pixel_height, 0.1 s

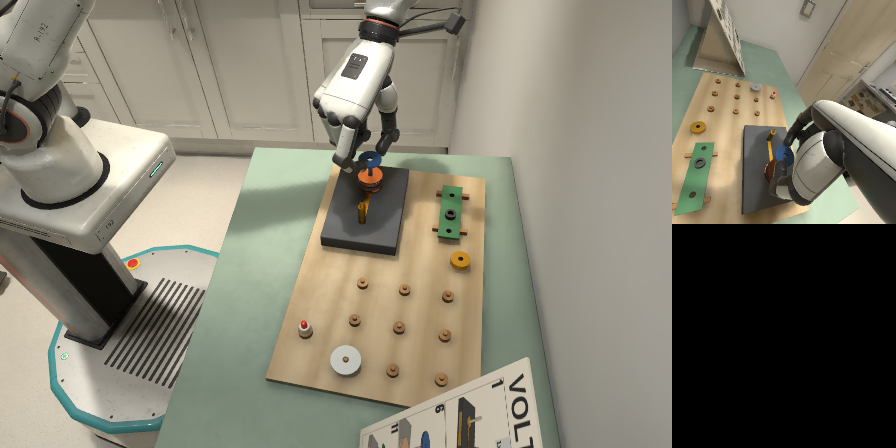R 31 558 599, 12 98 -12, -68 -1 -73, 17, tips 24 39 155, 25 92 157, 9 63 92, -14 60 82, -31 58 75. Camera 670, -4 77 64, 100 5 0

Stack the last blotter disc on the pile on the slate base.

R371158110501500500486t500505498i501496499m500500500r500500500l501500500
